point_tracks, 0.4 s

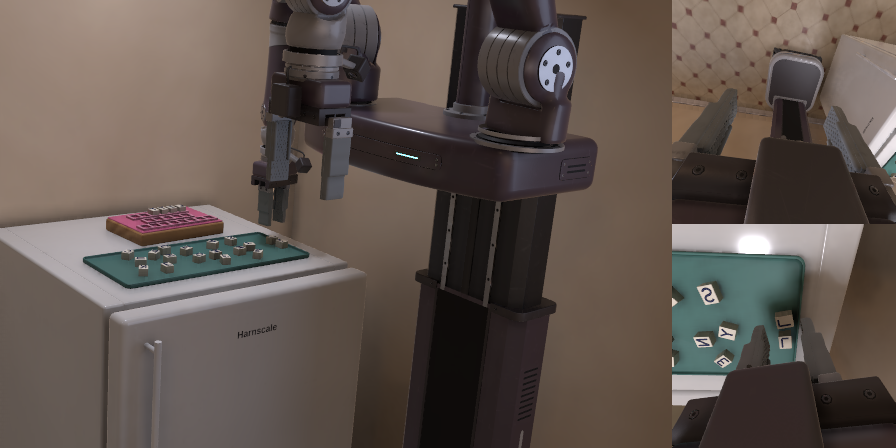R -135 -13 1930, -8 96 26, 59 -16 79, 36. L -38 -53 1096, -8 96 26, -65 -25 72, 94. Base. Camera 554, 8 -96 -26
0: (274.9, 161.0, 1.899)
1: (262.5, 218.8, 1.908)
2: (279.5, 214.7, 1.952)
10: (310.3, 78.0, 1.065)
11: (274.3, 168.8, 1.137)
12: (333.8, 188.9, 1.055)
base: (0.000, 0.000, 0.000)

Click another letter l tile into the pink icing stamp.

0: (273.5, 174.6, 1.906)
1: (261.1, 232.1, 1.915)
2: (278.1, 227.6, 1.959)
10: (310.4, 78.0, 1.065)
11: (274.4, 168.7, 1.137)
12: (333.8, 188.9, 1.055)
